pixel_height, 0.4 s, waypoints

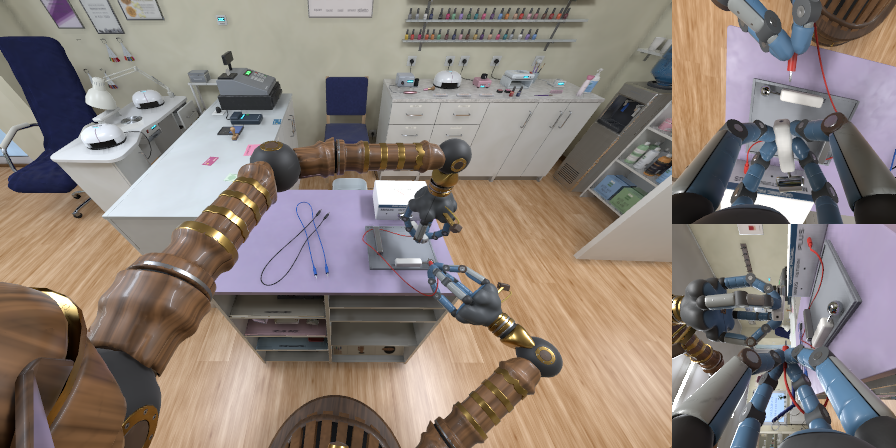R 297 600 384, -58 0 81, -57 71 -41, 5, tips 0 -10 179, 12 0 179, 0 15 179, -12 0 180. L 277 580 507, 0 100 0, -55 0 -84, 24, tips 0 23 176, 19 -9 175, 4 -21 175, -20 7 175. Base. Camera 701, 0 72 69, 100 0 0

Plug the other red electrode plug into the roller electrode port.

R434267100499499500495t500508495i490500494m500488493r513500493 L422237111501513500485t502480488i479525486m481521486r522478485 B500500500
